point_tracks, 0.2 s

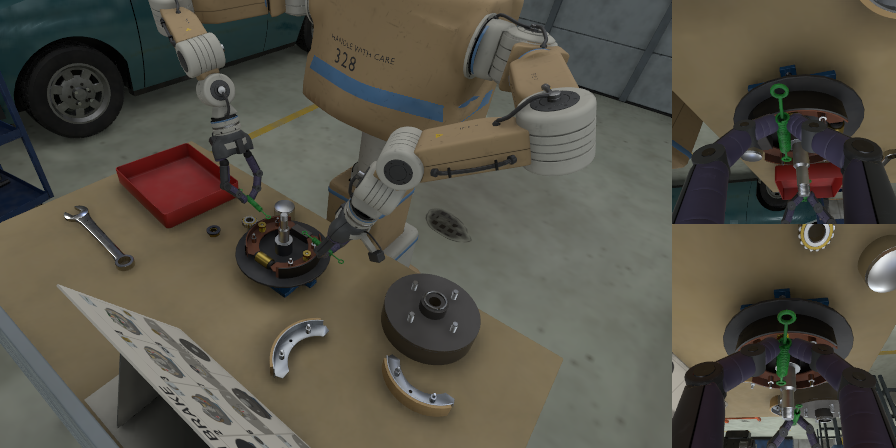R -202 -64 981, 20 90 39, 73 -40 55, 5, tips 0 -11 145, 0 11 146. L -13 54 872, -36 47 81, -74 39 -55, 5, tips 0 10 145, 0 -11 146. Base. Camera 744, 8 -75 -65
0: (230.9, 143.6, 0.933)
1: (241.8, 196.7, 0.974)
2: (251.1, 192.7, 0.987)
3: (0.000, -0.011, 0.145)
4: (0.000, 0.011, 0.146)
10: (351.6, 221.7, 0.775)
11: (324.0, 252.2, 0.865)
12: (333.0, 247.0, 0.879)
13: (0.000, 0.010, 0.145)
14: (0.000, -0.011, 0.146)
base: (0.000, 0.000, 0.000)

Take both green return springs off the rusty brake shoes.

0: (215.5, 153.8, 0.918)
1: (221.0, 207.8, 0.958)
2: (229.9, 205.8, 0.965)
3: (0.000, 0.006, 0.137)
4: (0.000, -0.015, 0.131)
10: (369.8, 223.1, 0.815)
11: (346.9, 248.7, 0.914)
12: (355.1, 246.2, 0.922)
13: (0.000, -0.020, 0.126)
14: (0.000, 0.033, 0.113)
base: (0.000, 0.000, -0.001)
